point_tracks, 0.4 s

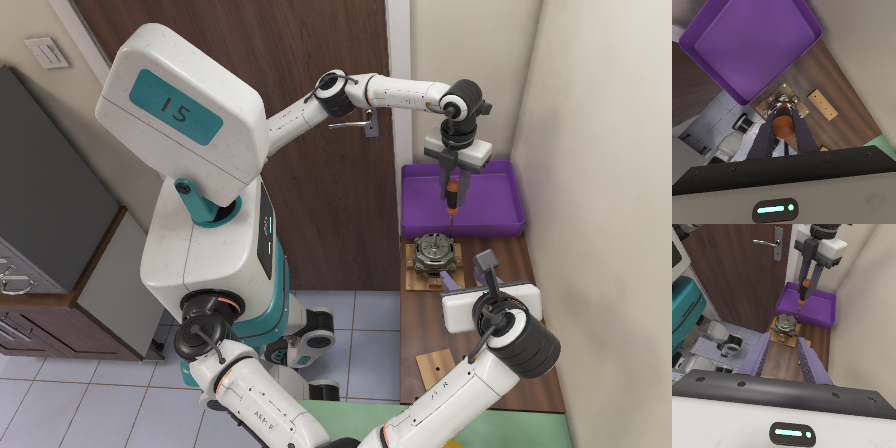R 222 93 737, 3 -17 99, 99 -16 -6, 50. L 272 -63 976, 15 64 75, 77 39 -50, 30. Base. Camera 970, -15 -64 -75
0: (483.2, 299.7, 0.618)
1: (441.6, 278.9, 0.739)
2: (481.4, 272.8, 0.735)
10: (455.2, 156.3, 0.886)
11: (461.8, 199.6, 0.963)
12: (442.3, 191.9, 0.988)
base: (0.000, 0.000, 0.000)

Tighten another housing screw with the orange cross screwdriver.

0: (483.4, 299.9, 0.619)
1: (441.7, 279.0, 0.739)
2: (481.5, 273.0, 0.735)
10: (456.5, 157.4, 0.886)
11: (457.3, 195.6, 0.976)
12: (448.8, 197.5, 0.977)
